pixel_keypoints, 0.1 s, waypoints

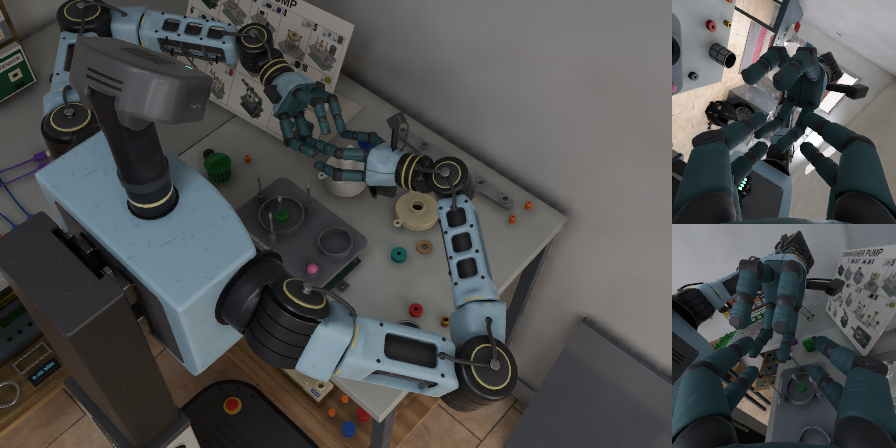R -2 -127 1254, -84 -28 47, 54 -32 78, 60, tips 19 -38 131, 19 38 131, -19 37 131, -19 -37 131. L -21 -146 1235, 56 77 -32, 49 -62 -62, 37, tips 19 28 131, 19 -26 131, -19 -26 131, -19 26 131. Base. Camera 1230, 0 -59 -81

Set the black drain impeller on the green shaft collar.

R560415499487398501511382498t500500500i500499500m500501500r500500500 L449296500496351498478389501t500501500i500498500m500497500r500503500 B500500500
